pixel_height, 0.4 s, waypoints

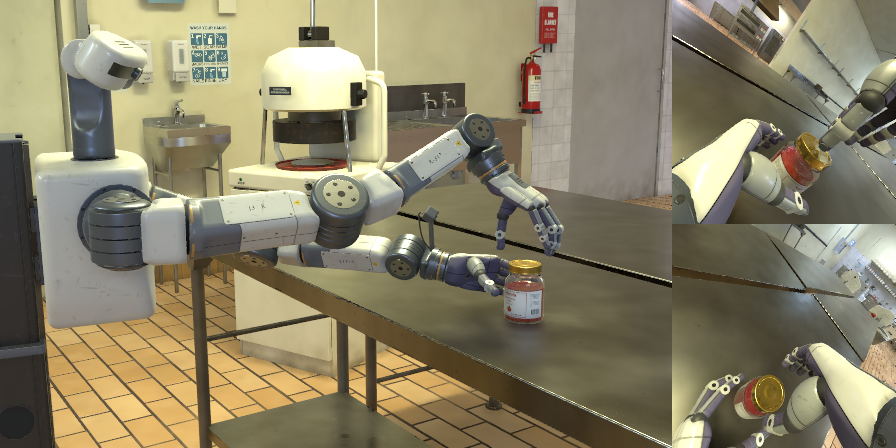R 342 355 1515, 0 100 0, 90 0 -44, 77, tips 15 1 124, 21 92 126, 4 94 125, -12 94 122, -28 95 107. L 327 439 1536, 55 26 -80, -82 0 -57, 92, tips 15 7 124, 21 -99 126, 4 -101 125, -12 -101 122, -28 -100 105. Base. Camera 497, 0 20 98, 100 2 0

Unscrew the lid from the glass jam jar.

R524255121500511500490t500510500i500496500m500498500r500498500l501498501 L522291052500500500489t500494500i500504500m500507500r500507500l500502501 B500500500
